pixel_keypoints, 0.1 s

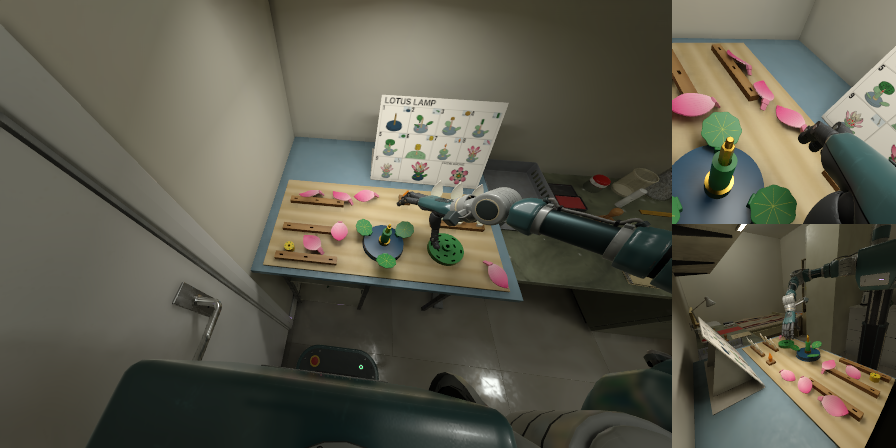R 234 7 662, -22 61 76, -46 -75 47, 96, tips 15 -36 107, 21 129 107, 4 130 108, -12 130 105, -31 124 85. Base. Head 7 58. Camera 684, 0 -53 -85

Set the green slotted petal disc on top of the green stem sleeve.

R601460502592526502568482502t500510508i500489509m500490509r500490509l503493508 B500500500
